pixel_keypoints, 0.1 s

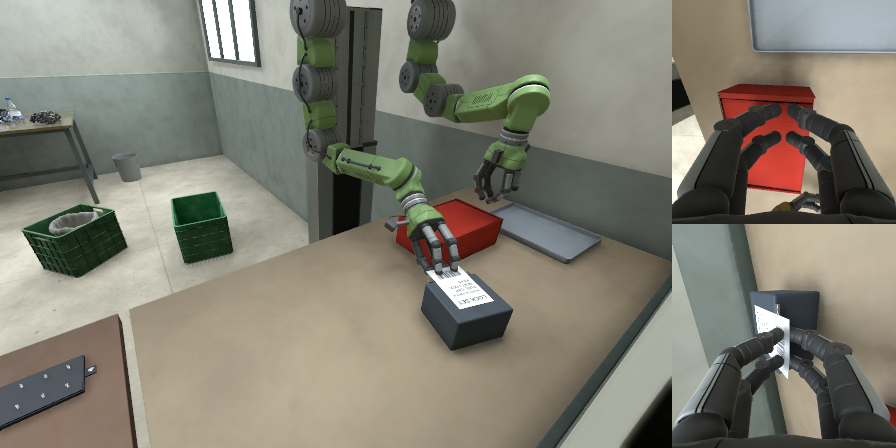R 229 95 659, 25 85 -47, -15 51 85, 1, tips 18 -7 147, 18 10 147, -18 8 148, -18 -8 147. L 419 -77 837, -6 82 56, 52 50 -69, 5, tips 18 11 147, 18 -11 147, -18 -11 146, -18 10 147. Base. Camera 488, 1 -87 -50

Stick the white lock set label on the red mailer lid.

R584494499607563504604567495t500509495i500489495m500487493r500511494 L668394500657461496647452503t500500500i500500500m500500500r500500500 B500500500
